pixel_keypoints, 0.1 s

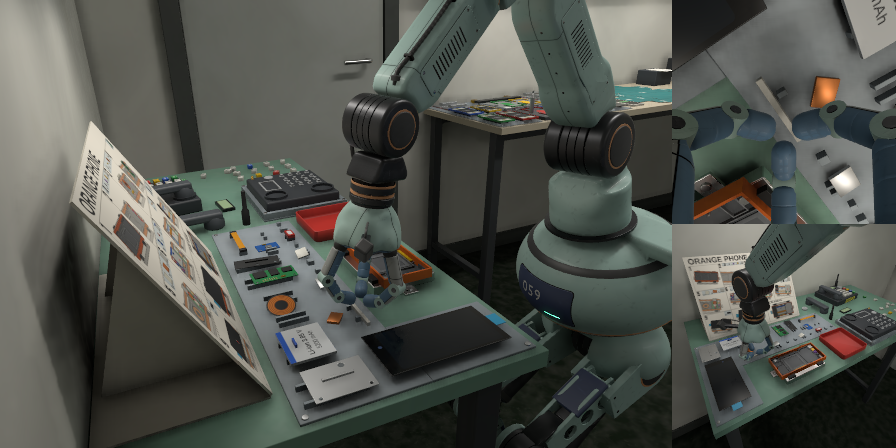R 33 111 711, -9 94 33, -80 -27 54, 14, tips 0 -15 132, 13 7 132, -13 7 133. Base. Camera 394, -4 -92 -38

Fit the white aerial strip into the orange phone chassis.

R531496499533621498511607502t500501500i499500500m500500500 B500500500
